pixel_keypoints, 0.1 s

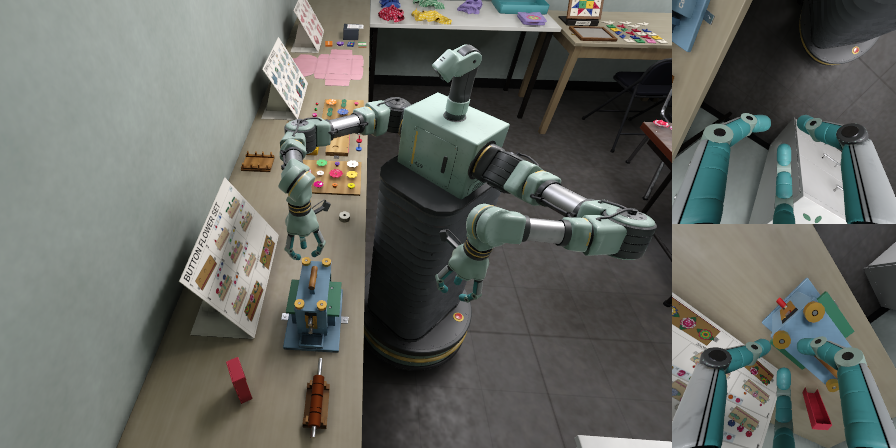R -89 78 1138, 4 77 64, 22 61 -76, 36, tips 0 -26 147, 23 12 147, -22 12 146. L 304 163 1005, -9 68 72, 45 -62 64, 36, tips 0 26 147, 22 -13 146, -23 -13 147. Base. Camera 1056, 0 -71 -70

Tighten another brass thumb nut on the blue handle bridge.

R464480482466518486470541480i500501500m500500500 L633551500620584498615604502t500500500i500500500m500500500 B500500500
